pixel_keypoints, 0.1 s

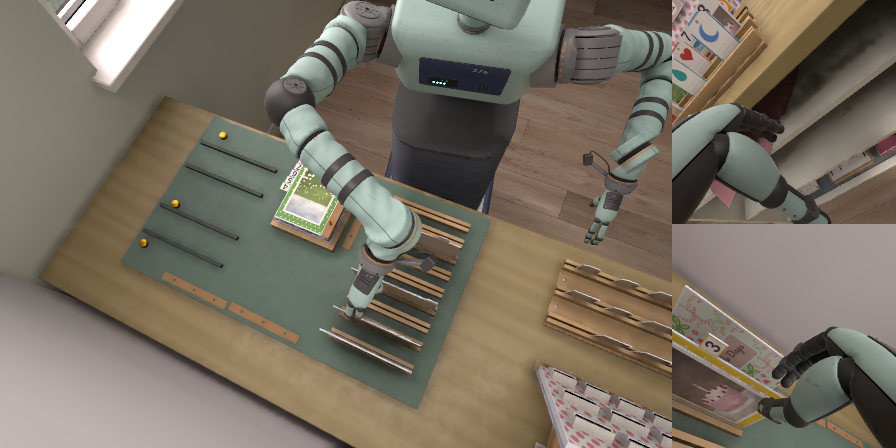R 57 150 871, 9 39 92, -62 74 -25, 22, tips 13 22 104, 17 56 106, 4 57 105. L 632 -4 1136, 10 37 92, 26 -91 33, 81, tips 13 10 103, 18 -89 104, 3 -90 105. Base. Camera 1832, -10 -37 -92

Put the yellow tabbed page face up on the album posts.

R532612483540617487527651483t500499500i500500500m500499500 L774466500
